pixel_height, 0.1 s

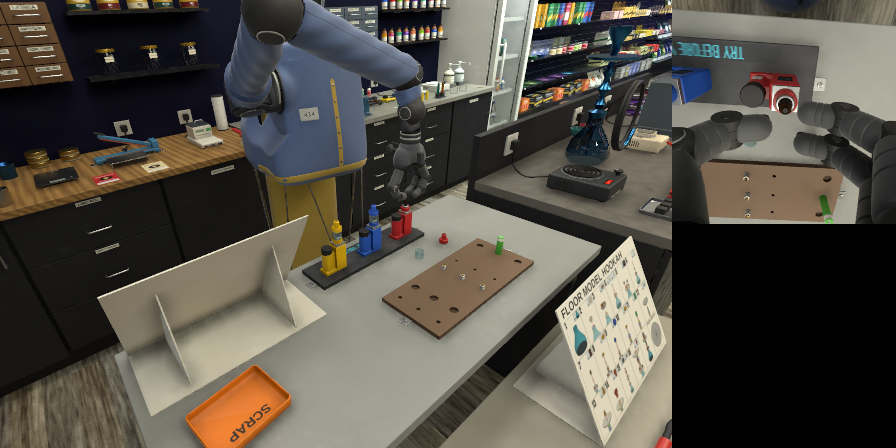R 197 492 1058, 0 100 0, 78 0 63, 19, tips 0 -22 158, 15 20 160, -15 20 160. Base. Camera 640, -3 48 88, 100 5 0

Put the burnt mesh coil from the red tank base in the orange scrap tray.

R406198139500500500501t500500500i500501500m500500500 B500500500
